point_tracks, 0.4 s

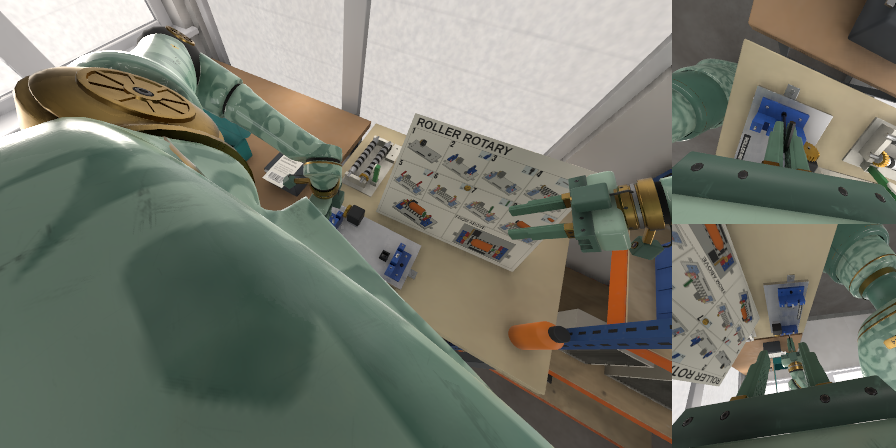R 326 -4 426, -62 15 77, -35 82 -44, 41. L -26 -27 668, 0 47 88, 37 -82 43, 4. Base. Head 50 62. Camera 663, 0 -47 -88
0: (620.4, 207.1, 0.334)
1: (517.2, 207.4, 0.440)
2: (516.8, 235.2, 0.413)
10: (323.9, 187.8, 0.562)
11: (327.4, 209.9, 0.674)
12: (324.0, 216.9, 0.663)
base: (0.000, 0.000, 0.000)
head: (0.876, 1.082)

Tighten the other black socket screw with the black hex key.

10: (325.3, 187.4, 0.564)
11: (328.2, 210.3, 0.675)
12: (325.4, 216.0, 0.666)
base: (0.000, 0.000, -0.001)
